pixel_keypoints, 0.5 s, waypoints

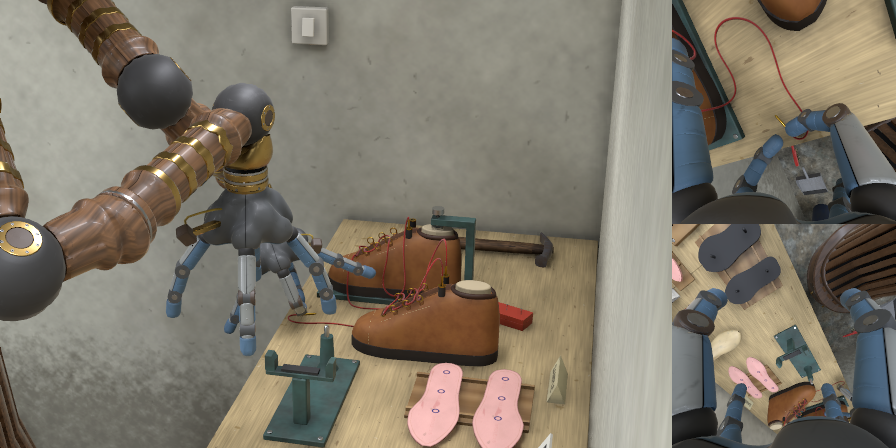R -120 115 1559, 1 92 39, -3 -39 92, 195, tips 0 -110 179, 109 0 179, 0 109 179, -109 0 179. L -65 159 2107, 35 85 40, 11 39 -92, 12, tips 0 16 163, 145 0 159, 0 -16 163, -144 0 159. Base. Camera 1790, -1 -92 -39

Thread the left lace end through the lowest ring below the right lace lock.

R412503500412675500418570500t500500500i500500500m500500500r500500500 L444551501468634503467623500t500500500i502500498m500500500r498500498 B500500500
